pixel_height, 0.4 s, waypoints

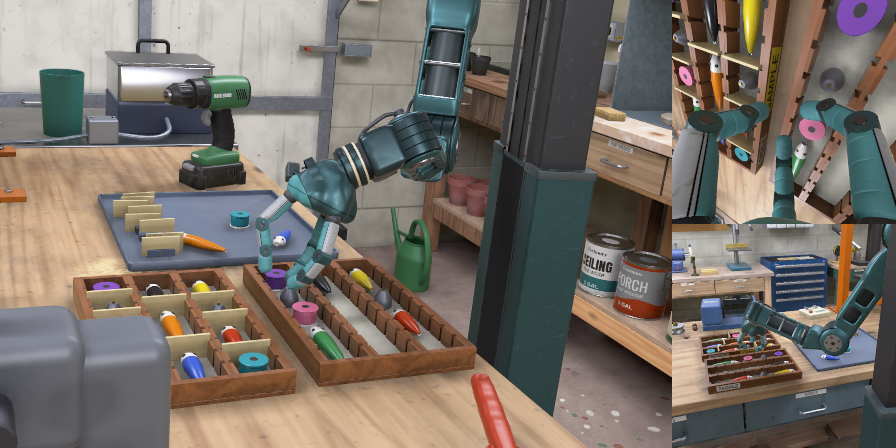R -34 417 1090, -39 90 -21, 92 40 2, 37, tips 0 -26 153, 24 14 153, -23 13 152. Base. Camera 490, 2 30 95, 100 -8 0

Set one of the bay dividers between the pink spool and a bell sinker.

R258258076460557495475t500508500i492495500m507496500 B500500500
